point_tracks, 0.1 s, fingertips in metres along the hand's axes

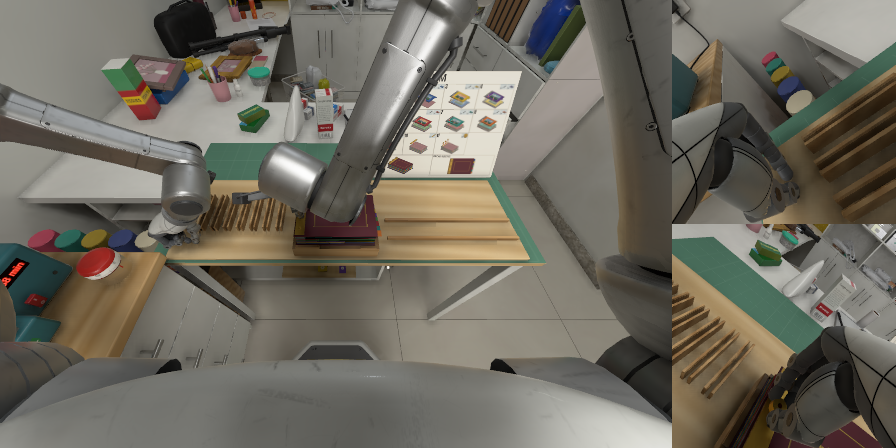R -85 -36 539, 0 57 82, -7 -82 57, 8, tips 16 37 134, 25 62 135, 7 61 135, -12 47 60. L -385 43 595, 0 57 82, 100 0 0, 0, tips 17 -41 133, 18 -61 134, 7 -47 79, -11 -44 69. Base. Head 0 55. Camera 537, 0 -57 -82
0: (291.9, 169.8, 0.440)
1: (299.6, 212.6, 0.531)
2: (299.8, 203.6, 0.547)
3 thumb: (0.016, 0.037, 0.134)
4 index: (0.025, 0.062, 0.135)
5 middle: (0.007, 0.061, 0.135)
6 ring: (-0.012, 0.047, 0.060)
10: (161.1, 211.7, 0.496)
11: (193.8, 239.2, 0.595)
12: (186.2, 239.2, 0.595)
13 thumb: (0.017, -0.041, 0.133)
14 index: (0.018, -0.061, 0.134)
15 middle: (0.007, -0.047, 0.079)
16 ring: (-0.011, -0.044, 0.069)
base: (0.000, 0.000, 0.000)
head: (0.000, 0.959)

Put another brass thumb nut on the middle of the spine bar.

0: (291.5, 170.1, 0.441)
1: (299.4, 211.5, 0.534)
2: (299.5, 205.0, 0.545)
3 thumb: (0.014, 0.046, 0.131)
4 index: (0.024, 0.057, 0.133)
5 middle: (0.007, 0.057, 0.133)
6 ring: (-0.011, 0.046, 0.060)
10: (162.2, 213.0, 0.501)
11: (194.9, 240.3, 0.599)
12: (186.3, 240.3, 0.599)
13 thumb: (0.017, -0.037, 0.134)
14 index: (0.017, -0.066, 0.135)
head: (-0.001, 0.958)
